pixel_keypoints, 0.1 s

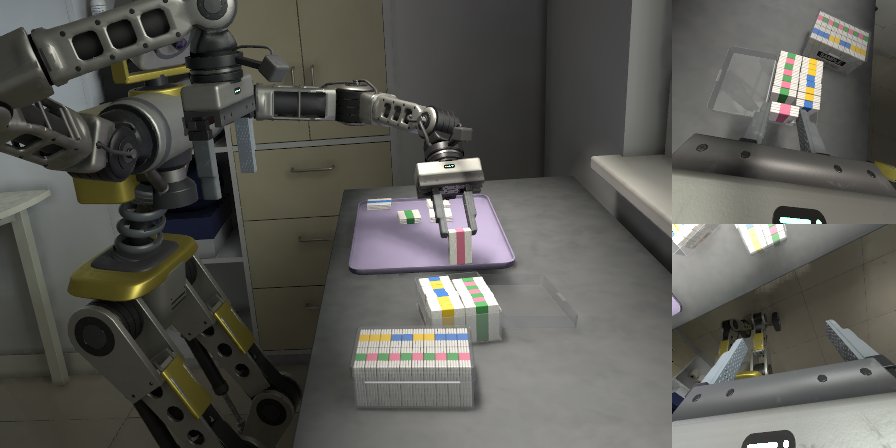R -134 -62 849, 8 94 33, -24 34 -91, 110. L 205 7 1118, 9 90 -43, -100 9 -2, 37. Base. Camera 518, -8 -94 -33

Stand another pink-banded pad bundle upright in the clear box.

R381285500 L610425484607521483639517483 B500500500
